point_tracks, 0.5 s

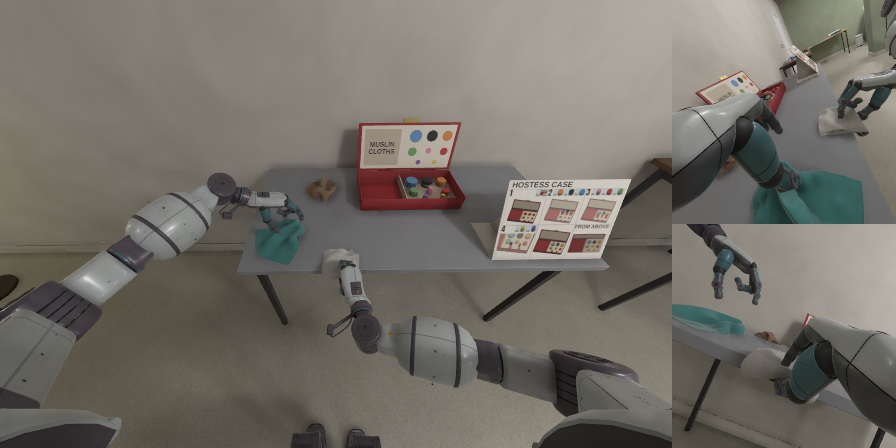R 22 178 825, -21 -4 98, 1 -100 -4, 10, tips 22 37 152, 23 82 154, 8 54 91. L -176 -4 833, 34 65 68, -89 46 1, 53, tips 22 -8 153, 22 -108 155, 9 -54 93. Base. Head 0 48. Camera 733, 0 -67 -74
0: (349.7, 280.9, 0.708)
1: (340.9, 275.4, 0.826)
2: (340.9, 267.3, 0.825)
3: (0.022, 0.037, 0.152)
4: (0.023, 0.082, 0.154)
5: (0.008, 0.054, 0.091)
10: (270.2, 198.6, 0.752)
11: (279.0, 226.4, 0.834)
12: (296.3, 217.4, 0.833)
13: (0.022, -0.008, 0.153)
14: (0.022, -0.108, 0.155)
15: (0.009, -0.054, 0.093)
base: (0.000, 0.000, 0.000)
head: (0.000, 0.837)

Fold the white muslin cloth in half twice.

0: (349.5, 274.1, 0.707)
1: (340.9, 272.0, 0.823)
2: (340.9, 266.5, 0.825)
3: (0.023, 0.044, 0.150)
4: (0.025, 0.069, 0.152)
5: (0.009, 0.054, 0.083)
10: (270.2, 198.6, 0.752)
11: (279.0, 226.4, 0.834)
12: (296.4, 217.4, 0.833)
13: (0.022, -0.007, 0.154)
14: (0.022, -0.107, 0.155)
head: (0.002, 0.836)
